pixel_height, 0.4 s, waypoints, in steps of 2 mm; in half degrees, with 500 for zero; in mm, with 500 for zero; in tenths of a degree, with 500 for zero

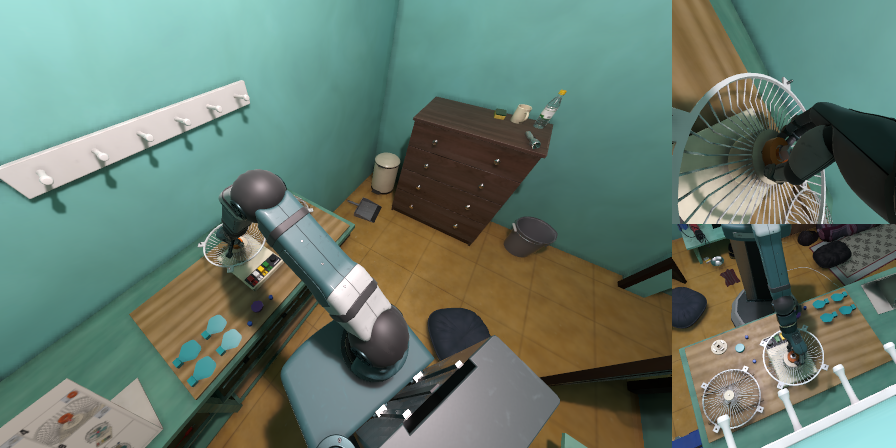R -412 755 532, 9 97 23, -93 0 38, 41, tips 15 18 125, 21 73 126, 4 75 125. Base. Camera 1666, 0 77 64, 100 0 0

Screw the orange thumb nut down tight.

R235242455488517506484t501516497i499488497m500493498 B500500500
